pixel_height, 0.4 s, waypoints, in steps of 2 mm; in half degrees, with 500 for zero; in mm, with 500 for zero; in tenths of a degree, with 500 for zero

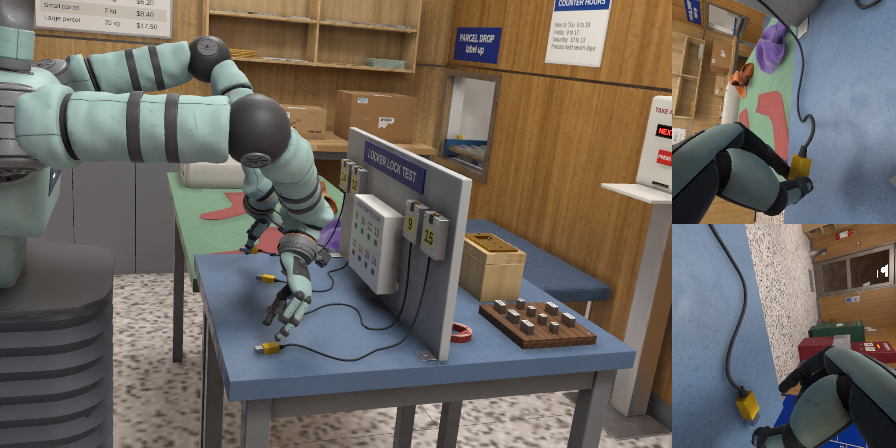R -62 435 945, -48 85 -22, 41 0 -91, 27, tips 13 12 104, 13 66 106, 5 36 62. L -156 427 1320, -45 89 11, -24 0 -97, 1, tips 23 -30 103, 13 -50 106, 5 -38 53. Base. Camera 1338, 2 27 96, 100 -8 0

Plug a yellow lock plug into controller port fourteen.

R274326452500500500501t500499500i500500500m501500500 L243258440500484500499t496485494i504518493m500500500
